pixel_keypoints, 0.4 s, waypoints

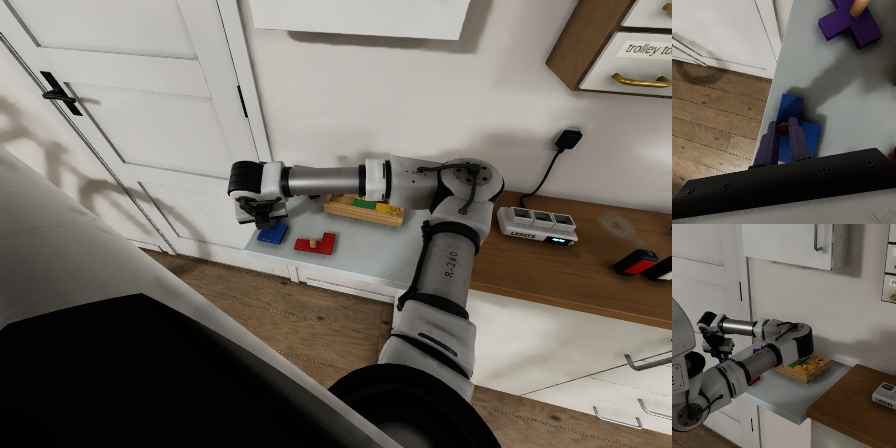R -179 -7 667, -10 30 95, 98 -16 15, 15. Camera 521, 0 -67 -75

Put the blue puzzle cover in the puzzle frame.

R428449470432480477440478474
